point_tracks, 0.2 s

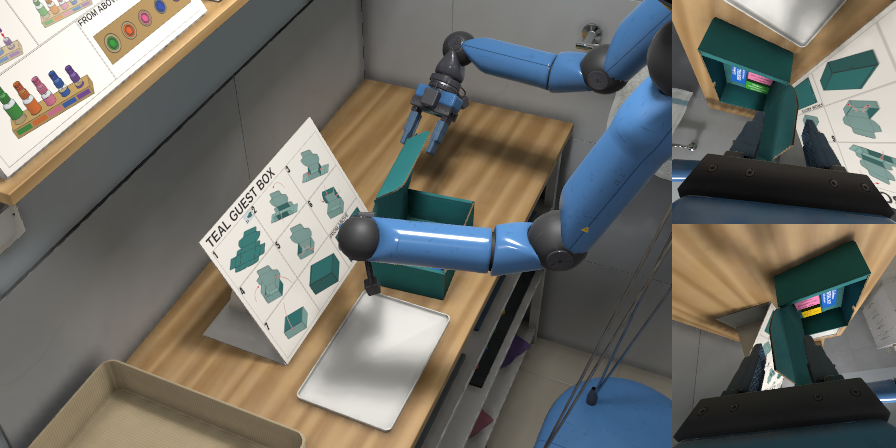R 178 -172 1909, -40 92 0, 81 35 -47, 54. L 66 26 1692, 11 1 99, -99 -2 11, 54. Base. Camera 1309, -6 -75 -66
0: (440.0, 91.9, 1.909)
1: (403.2, 137.9, 1.927)
2: (432.6, 148.5, 1.891)
10: (364.2, 236.8, 1.573)
11: (350.1, 236.1, 1.696)
12: (388.7, 237.1, 1.688)
base: (0.000, 0.000, 0.000)

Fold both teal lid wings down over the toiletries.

0: (439.0, 91.9, 1.908)
1: (410.5, 140.9, 1.917)
2: (423.9, 145.7, 1.901)
10: (363.4, 236.6, 1.574)
11: (359.8, 236.2, 1.695)
12: (377.5, 236.6, 1.691)
